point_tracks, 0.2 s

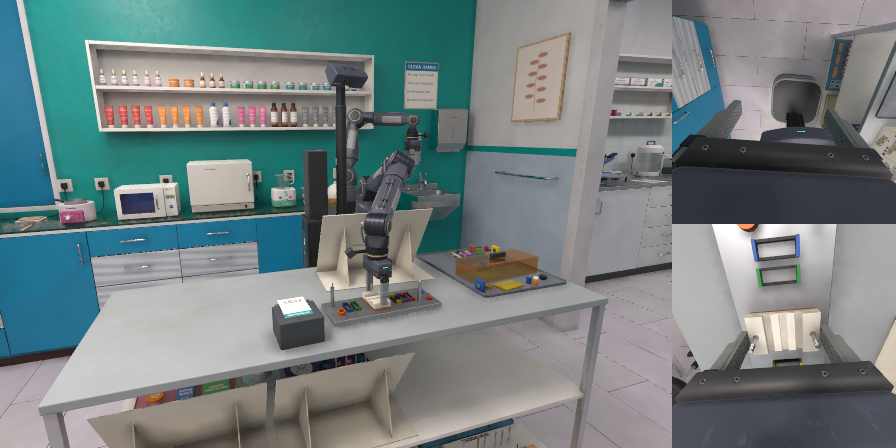R 126 220 1162, 1 97 23, -33 -21 92, 92. L 419 -342 2056, 1 97 23, 26 22 -94, 110. Base. Camera 537, -1 -97 -23
0: (375.9, 256.8, 1.135)
1: (383.6, 300.5, 1.111)
2: (368.0, 286.8, 1.214)
10: (411.5, 139.0, 2.028)
11: (416.2, 162.1, 1.995)
12: (405.5, 160.5, 2.117)
base: (0.000, 0.000, 0.000)

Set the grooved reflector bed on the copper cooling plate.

0: (376.2, 257.1, 1.134)
1: (384.5, 301.6, 1.107)
2: (367.2, 286.3, 1.218)
